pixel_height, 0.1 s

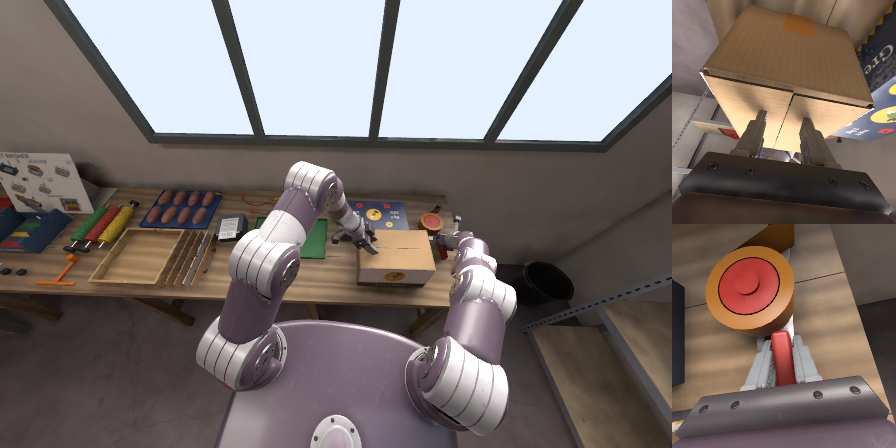R 484 880 582, 4 81 58, 100 0 -6, 26. L 142 722 449, 57 82 -1, 2 0 100, 47. Base. Head 8 53. Camera 905, 0 80 61, 100 0 0

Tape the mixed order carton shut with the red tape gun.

R439236041500500500474 L373245180500500500501 B500500500
